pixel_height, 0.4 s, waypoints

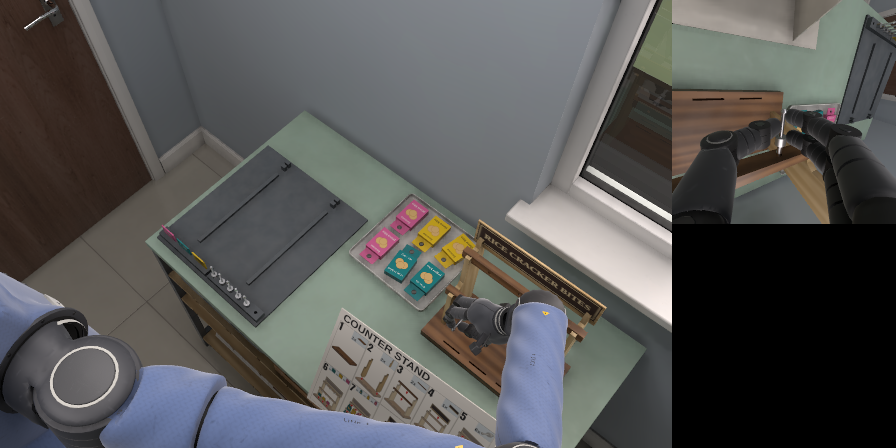R 222 1445 632, -38 85 37, -65 -53 55, 4, tips 0 -15 176, 15 10 178, -15 13 178. Base. Camera 1620, -4 85 53, 100 4 0

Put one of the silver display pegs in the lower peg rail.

R462318174500500500496t500506498i500495498m500495498 B500500500
